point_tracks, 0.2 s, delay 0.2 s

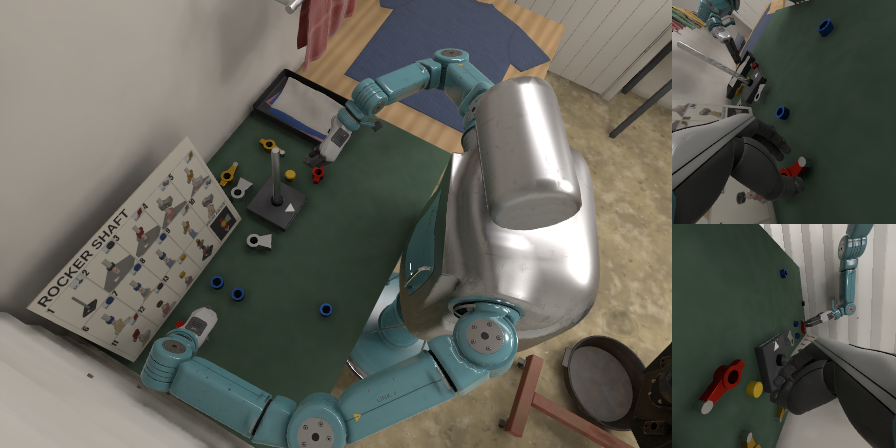R -65 -178 1103, -65 16 74, -30 85 -44, 5, tips 15 37 124, 21 57 125, 5 57 125. L -307 246 926, -35 41 84, -36 77 -53, 37, tips 15 -21 125, 21 -73 125, 4 -73 126. Base. Camera 1012, 11 -43 -90
0: (340.1, 142.7, 1.014)
1: (312.2, 152.9, 1.108)
2: (309.2, 160.2, 1.097)
3: (0.015, 0.037, 0.124)
4: (0.021, 0.057, 0.125)
5: (0.005, 0.057, 0.125)
10: (202.7, 321.4, 0.825)
11: (191.5, 344.1, 0.911)
12: (205.1, 321.2, 0.941)
13: (0.015, -0.021, 0.125)
14: (0.021, -0.073, 0.125)
15: (0.004, -0.073, 0.126)
base: (0.000, 0.000, 0.000)

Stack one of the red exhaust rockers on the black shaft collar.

0: (340.2, 142.8, 1.014)
1: (312.2, 153.0, 1.108)
2: (309.3, 160.1, 1.097)
10: (204.4, 323.2, 0.841)
11: (193.1, 345.6, 0.927)
12: (206.6, 322.8, 0.958)
13: (0.015, -0.020, 0.125)
15: (0.004, -0.073, 0.125)
